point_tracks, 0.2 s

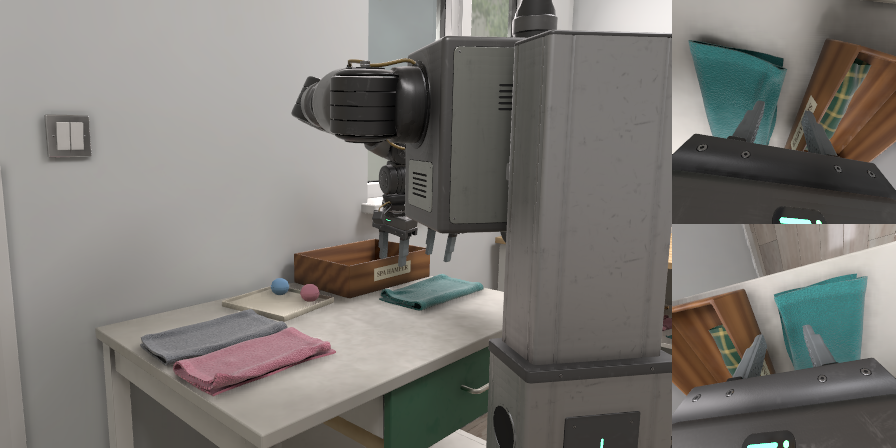R 282 82 1552, -12 95 28, 68 28 -68, 52. L 145 85 1439, -2 94 35, -68 -27 69, 53. Base. Camera 410, 0 -99 -15
0: (444.8, 210.9, 1.518)
1: (427.0, 248.6, 1.576)
2: (447.9, 256.9, 1.527)
10: (394.4, 212.1, 1.397)
11: (381.2, 252.0, 1.464)
12: (402.6, 260.9, 1.414)
base: (0.000, 0.000, 0.000)

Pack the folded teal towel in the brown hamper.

0: (444.6, 211.2, 1.517)
1: (426.8, 248.9, 1.575)
2: (447.8, 257.2, 1.526)
10: (395.5, 216.7, 1.393)
11: (383.1, 257.2, 1.458)
12: (404.8, 265.7, 1.407)
